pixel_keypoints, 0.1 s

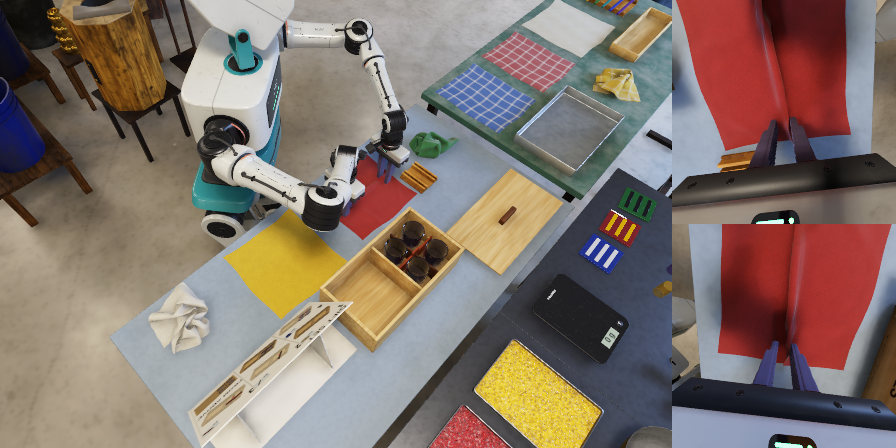R 21 -48 1457, -3 54 84, 70 61 -37, 22. L 166 -164 1538, -3 54 84, -69 -62 37, 23. Base. Camera 1211, 4 -54 -84

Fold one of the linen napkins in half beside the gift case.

R507445501502473500509483502 L551394501543425500550432502
